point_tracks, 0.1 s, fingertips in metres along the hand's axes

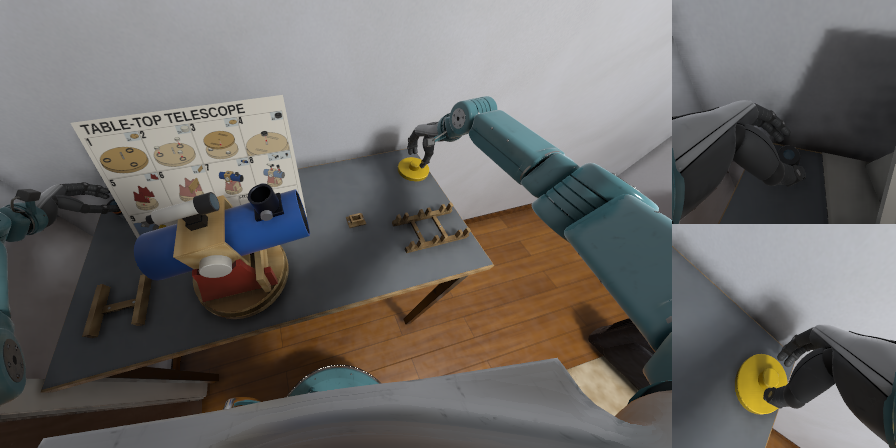R 248 -202 729, 0 56 83, -26 -80 54, 47, tips 15 16 124, 23 78 125, 7 78 125. L -590 -60 621, 50 -2 87, 71 59 -40, 53, tips 15 -13 124, 24 -80 125, 6 -81 125. Base. Camera 549, 0 -56 -83
0: (430.0, 119.8, 0.629)
1: (422.0, 163.4, 0.711)
2: (412.1, 149.0, 0.746)
3 thumb: (0.015, 0.016, 0.124)
4 index: (0.023, 0.078, 0.125)
5 middle: (0.007, 0.078, 0.125)
10: (32.0, 195.7, 0.517)
11: (110.8, 207.5, 0.606)
12: (101.5, 192.0, 0.635)
13 thumb: (0.015, -0.013, 0.124)
14 index: (0.024, -0.080, 0.125)
15 middle: (0.006, -0.081, 0.125)
base: (0.000, 0.000, 0.000)

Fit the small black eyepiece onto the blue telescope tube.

0: (430.0, 119.7, 0.629)
1: (422.0, 163.3, 0.711)
2: (412.1, 149.0, 0.746)
10: (41.0, 201.0, 0.532)
11: (116.6, 211.7, 0.621)
12: (107.2, 196.4, 0.650)
14 index: (0.024, -0.081, 0.125)
